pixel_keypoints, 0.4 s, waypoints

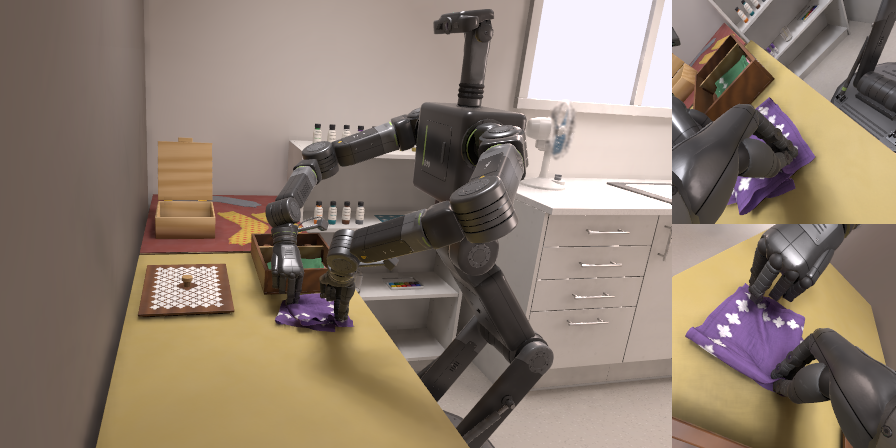R -109 188 1355, -7 96 28, 25 29 -93, 0, tips 13 38 126, 23 49 125, 5 51 126, -10 43 56, -22 42 51. L 13 213 1279, -7 96 28, 7 29 -96, 0, tips 14 -45 123, 24 -46 124, 5 -51 125, -10 -43 56, -22 -42 51. Base. Camera 587, 7 -96 -28

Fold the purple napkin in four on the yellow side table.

R458543500t504523491i497489496m500492496r500500500l501499501 L514565517511637516509632516t504485494i497505498m500507496r500500500l501500500 B500500500
